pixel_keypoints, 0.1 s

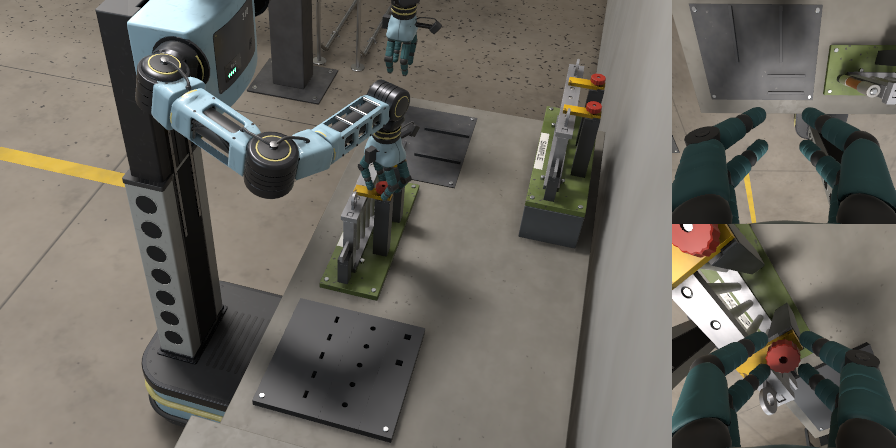R 103 -82 1741, 0 73 68, 66 51 -55, 28, tips 19 -22 131, 19 22 131, -19 22 131, -19 -22 131. L 157 -392 1976, -1 73 68, -31 65 -70, 33, tips 19 24 131, 19 -25 131, -19 -24 131, -19 24 131. Base. Camera 1319, 0 -73 -68

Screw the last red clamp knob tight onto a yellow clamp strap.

R549376500537441493556443506i500500500m500500500r500500500 L566194500560267501565253499t500500500i500500500m500500499r500499499 B500500500
